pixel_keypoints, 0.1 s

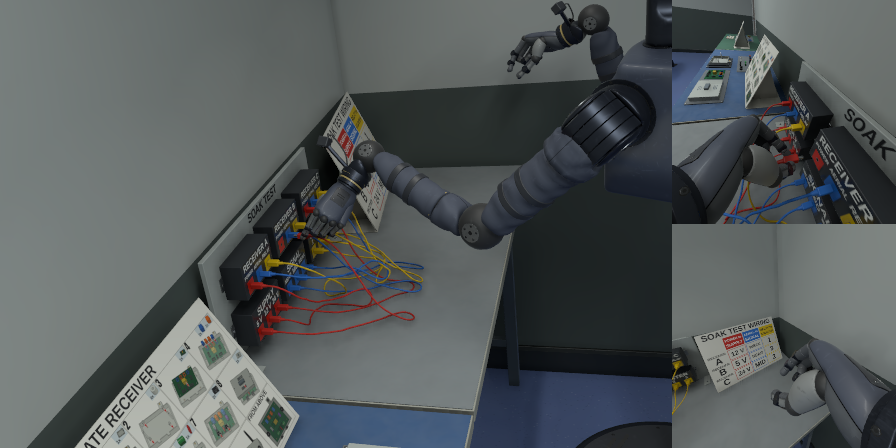R 461 -394 1989, -54 80 26, -42 -52 74, 13, tips 15 27 125, 15 67 125, 6 44 74, -10 40 66, -21 39 59. L -67 21 1736, -53 68 51, 25 -45 86, 1, tips 15 -34 124, 16 -56 126, 7 -45 62, -10 -43 56, -22 -42 51. Base. Camera 953, -15 -89 -43

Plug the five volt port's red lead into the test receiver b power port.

R706209500682274498673265501t500500500i500500500m500500500r500500500l500500500 L492467507466519506464524509t503482494i503517493m500500501r500500500l501501500 B500500500
